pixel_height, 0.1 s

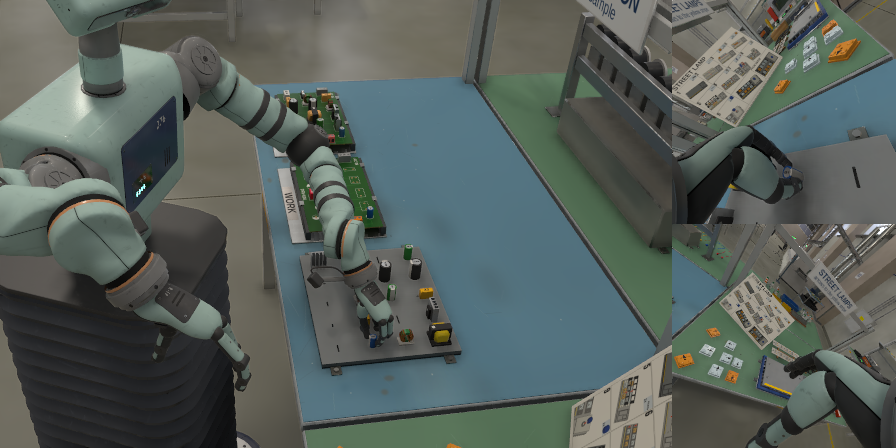R -123 618 561, 0 100 0, 96 0 -27, 81, tips 13 -10 103, 18 89 104, 3 90 105. L 112 1019 1005, 0 100 0, -73 0 68, 6, tips 13 -26 104, 13 -52 105, 6 -37 62. Base. Camera 1040, 2 60 80, 100 -4 0

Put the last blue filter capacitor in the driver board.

R199364422 L372337021500500500494t500497500i500504500m500500500 B500500500
